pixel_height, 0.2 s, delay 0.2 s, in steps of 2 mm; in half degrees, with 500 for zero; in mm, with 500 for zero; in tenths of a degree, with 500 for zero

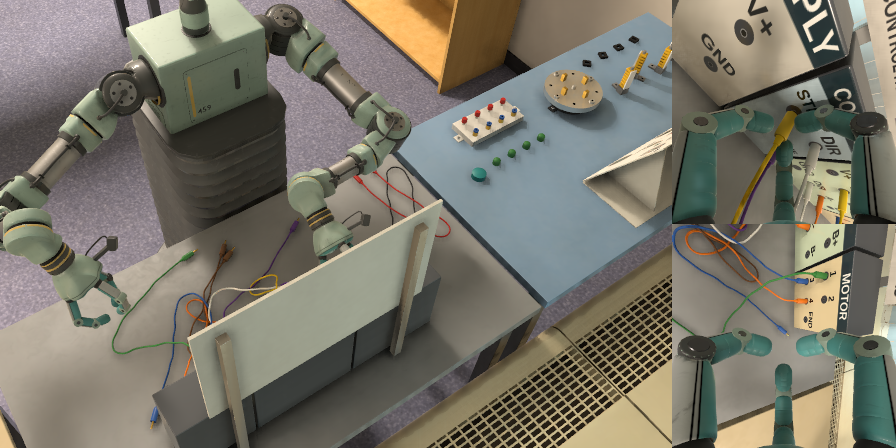R -388 1229 715, 53 83 -20, 8 -28 -96, 27, tips 0 -22 133, 19 11 132, -19 10 133. L 92 1346 869, 50 46 -73, 26 -89 -38, 24, tips 0 20 132, 17 -10 132, -17 -10 133. Base. Camera 2317, 3 79 61, 100 -3 0

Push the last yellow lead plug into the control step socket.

R116312544500500500499i500499500m500500500 L355283486500500500489t500494500i496502500m506502500 B500500500
